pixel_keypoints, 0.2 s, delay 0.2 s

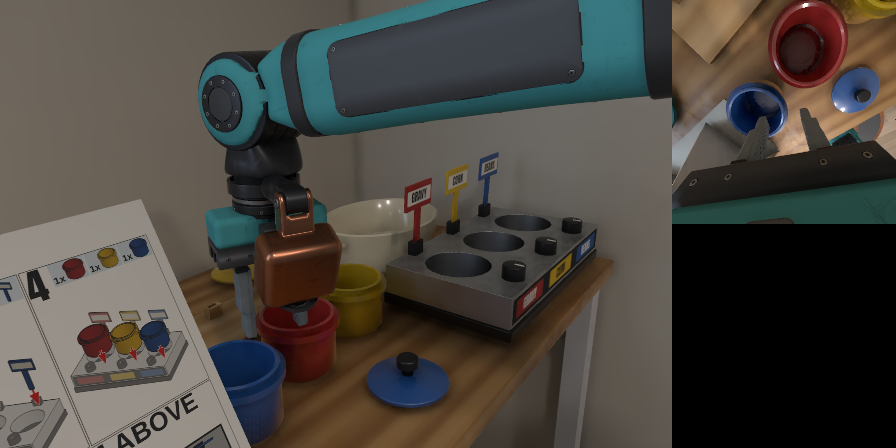R -64 98 553, 4 95 32, 91 -16 38, 44. Camera 380, -4 -95 -31

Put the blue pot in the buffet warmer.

R433516518420682523461667510
